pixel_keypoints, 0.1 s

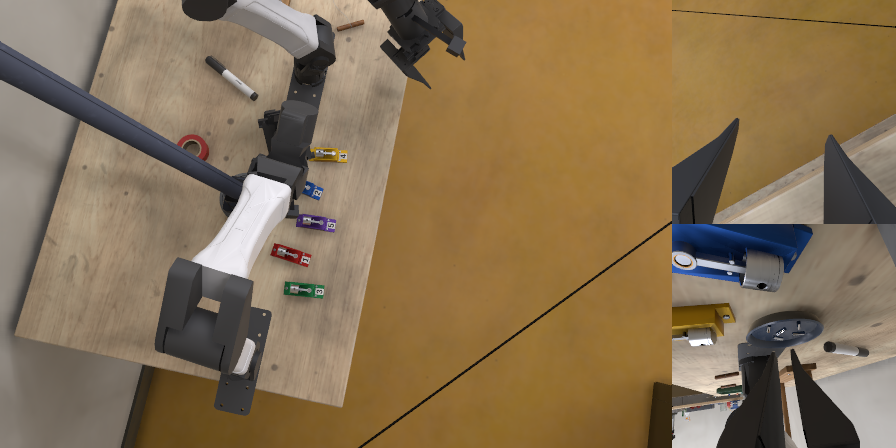R -90 -158 933, -12 -55 83, -98 18 -3, 13. L 201 -287 884, 53 35 77, -75 61 24, 75. Camera 942, 0 -16 -99

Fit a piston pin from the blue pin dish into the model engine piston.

R451415503457371503440377503 L581205500
